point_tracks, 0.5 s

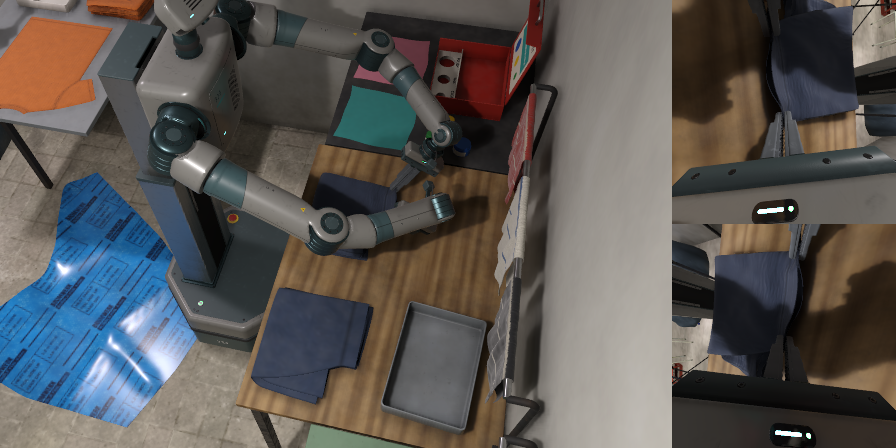R 162 12 1898, -46 21 86, 85 40 35, 5. L 190 -119 1981, -52 56 64, -85 -40 -35, 4. Base. Camera 2436, -2 -54 -84
0: (409.9, 218.3, 1.794)
1: (384.5, 225.3, 1.894)
2: (391.1, 228.5, 1.902)
10: (417.2, 162.4, 1.904)
11: (391.3, 184.2, 1.977)
12: (397.4, 187.3, 1.985)
base: (0.000, 0.000, 0.000)

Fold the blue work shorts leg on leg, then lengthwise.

0: (410.5, 218.2, 1.793)
1: (383.3, 224.3, 1.890)
2: (393.4, 229.2, 1.904)
10: (417.8, 162.7, 1.903)
11: (389.9, 183.3, 1.973)
12: (399.5, 188.3, 1.987)
